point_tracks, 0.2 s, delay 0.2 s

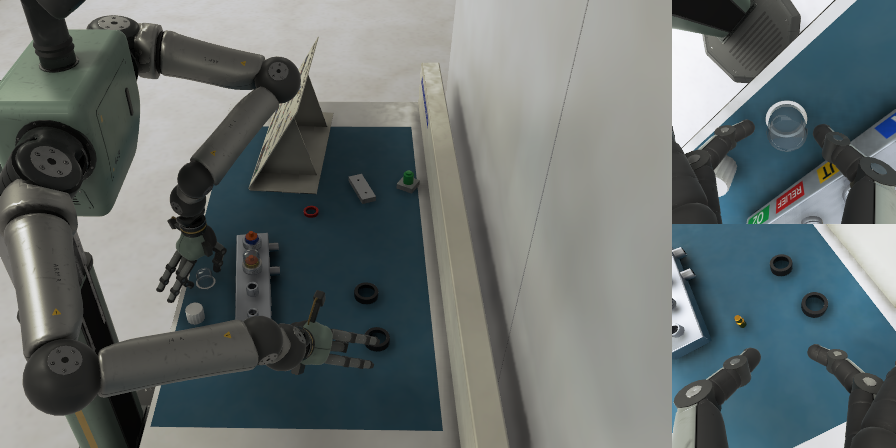R -25 223 1346, 27 9 96, 93 22 -28, 46, tips 0 -32 144, 23 102 129, 0 31 146, -23 102 129. L -316 121 1637, 1 75 67, 73 -46 50, 57, tips 0 38 145, 23 -102 129, 0 -37 146, -23 -102 129. Base. Camera 2095, -1 -75 -66
0: (303.2, 341.4, 1.231)
1: (306.8, 332.5, 1.356)
2: (338.0, 341.6, 1.337)
3: (0.000, -0.032, 0.144)
4: (0.023, 0.102, 0.129)
5: (0.000, 0.031, 0.146)
6: (-0.023, 0.102, 0.129)
10: (194.9, 236.8, 1.557)
11: (215.6, 265.7, 1.657)
12: (188.8, 281.8, 1.618)
13: (0.000, 0.038, 0.145)
14: (0.023, -0.102, 0.129)
15: (0.000, -0.037, 0.146)
16: (-0.023, -0.102, 0.129)
base: (0.000, 0.000, 0.000)

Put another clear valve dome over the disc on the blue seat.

0: (303.1, 341.5, 1.231)
1: (306.7, 332.5, 1.356)
2: (338.0, 341.7, 1.337)
3: (0.000, -0.033, 0.144)
5: (0.000, 0.032, 0.146)
10: (194.6, 236.9, 1.557)
11: (212.9, 267.4, 1.652)
12: (191.2, 280.4, 1.621)
13: (0.000, 0.030, 0.145)
15: (0.000, -0.028, 0.146)
